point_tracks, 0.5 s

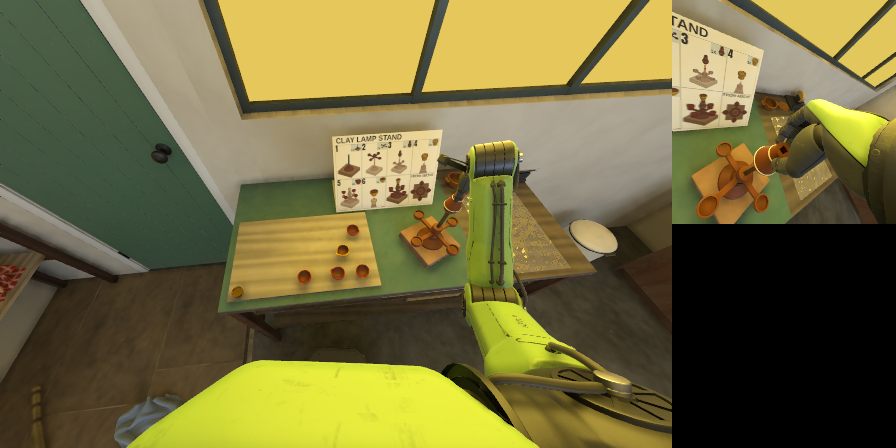R 355 -86 637, 4 57 82, 61 -67 43, 22, tips 16 27 124, 25 64 125, 7 64 126, -10 43 56. Base. Camera 1584, 0 -56 -83
0: (480.5, 158.9, 0.538)
1: (457.0, 197.3, 0.628)
2: (462.5, 188.4, 0.646)
3: (0.016, 0.027, 0.124)
4: (0.025, 0.064, 0.125)
5: (0.007, 0.064, 0.126)
6: (-0.010, 0.043, 0.056)
base: (0.000, 0.000, 0.000)

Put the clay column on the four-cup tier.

0: (477.5, 162.8, 0.549)
1: (456.0, 198.6, 0.642)
2: (459.5, 193.0, 0.653)
3: (0.018, 0.048, 0.118)
4: (0.022, 0.053, 0.121)
5: (0.006, 0.053, 0.121)
